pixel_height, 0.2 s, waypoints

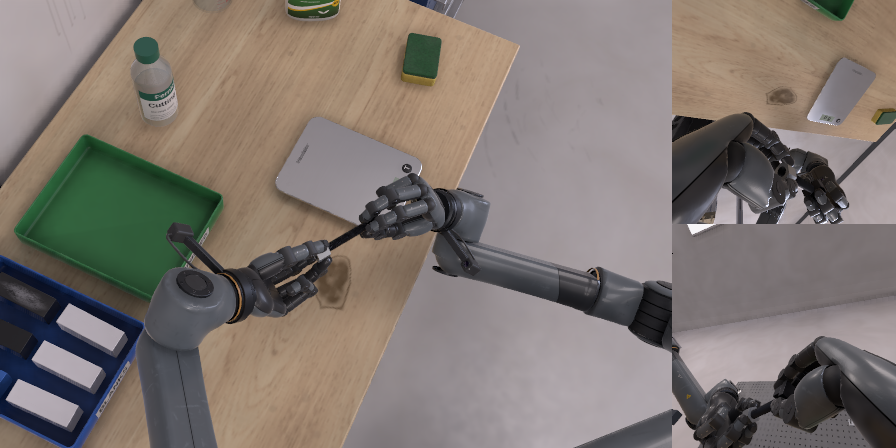R 124 971 477, -90 -9 -43, 6 -99 10, 7, tips 17 37 123, 25 61 124, 6 60 123, -14 43 57. L 50 969 435, 83 -1 55, -3 -100 3, 13, tips 16 -33 123, 25 -61 124, 6 -62 124, -13 -40 59. Camera 1223, 7 89 44, 100 -8 0

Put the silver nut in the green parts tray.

R369225251544499529493t504523490i499486495m499491496r500500500 L315251255481500488487t504477491i499511496m500512495r500500499
